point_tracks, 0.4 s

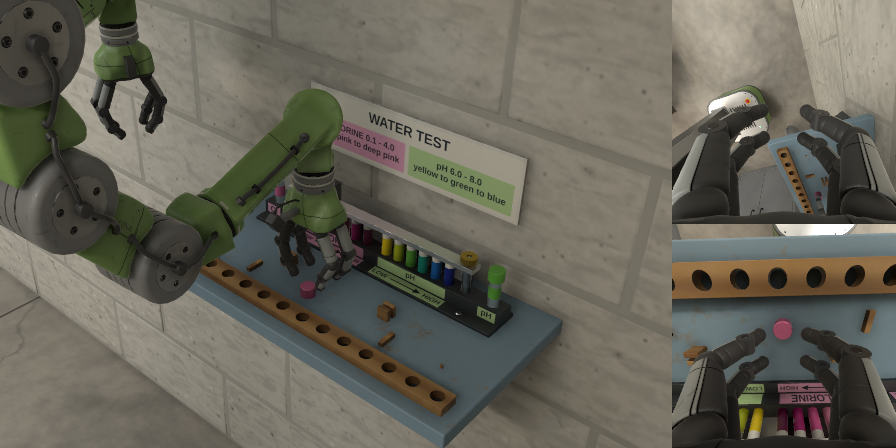R -32 70 1251, 0 84 54, -75 -36 56, 38, tips 19 -27 147, 18 27 147, -18 27 147, -18 -27 147. L -349 -171 1404, -1 84 54, 88 -25 41, 34, tips 19 25 147, 18 -25 147, -18 -25 147, -18 25 147. Base. Camera 770, 1 -84 -54
0: (313.3, 201.4, 1.186)
1: (328.4, 276.2, 1.234)
2: (300.3, 261.3, 1.267)
3: (0.019, -0.027, 0.147)
4: (0.018, 0.027, 0.147)
5: (-0.018, 0.027, 0.147)
6: (-0.018, -0.027, 0.147)
10: (121.8, 56.5, 1.339)
11: (146.4, 120.0, 1.415)
12: (115.6, 126.4, 1.393)
13: (0.019, 0.025, 0.147)
14: (0.018, -0.025, 0.147)
15: (-0.018, -0.025, 0.147)
16: (-0.018, 0.025, 0.147)
base: (0.000, 0.000, 0.000)

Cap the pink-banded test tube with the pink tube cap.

0: (313.8, 205.4, 1.189)
1: (328.9, 279.8, 1.238)
2: (300.9, 264.9, 1.270)
3: (0.019, -0.028, 0.147)
4: (0.018, 0.028, 0.147)
10: (121.7, 56.5, 1.339)
11: (146.3, 120.0, 1.415)
12: (115.6, 126.4, 1.393)
15: (-0.018, -0.024, 0.147)
